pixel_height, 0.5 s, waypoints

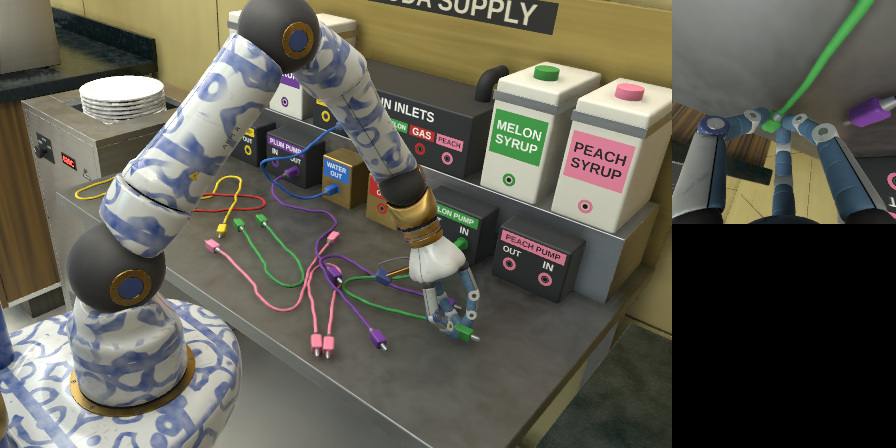R 229 614 782, 44 86 -28, 60 -4 80, 10, tips 0 -27 146, 6 2 147, -6 2 147. Base. Camera 648, 2 49 87, 100 -4 0

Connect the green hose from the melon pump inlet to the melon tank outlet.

R466275092502438514517t500527487i466481469m535481469 B500500500
